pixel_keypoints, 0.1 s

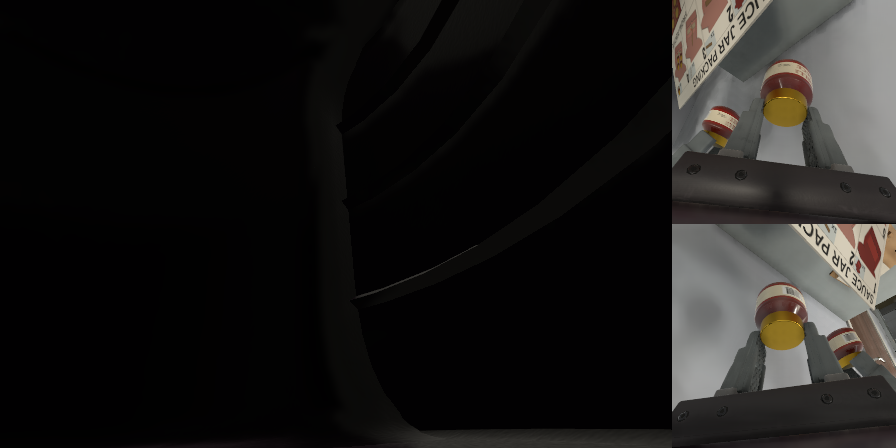R 262 51 374, 26 6 96, -84 -48 25, 43. L 248 -86 453, 33 74 58, 73 -59 34, 43. Base. Camera 734, 1 -49 -87

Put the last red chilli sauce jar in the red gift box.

R812589500770589503719551496 L690260500702384496680416504 B497500500
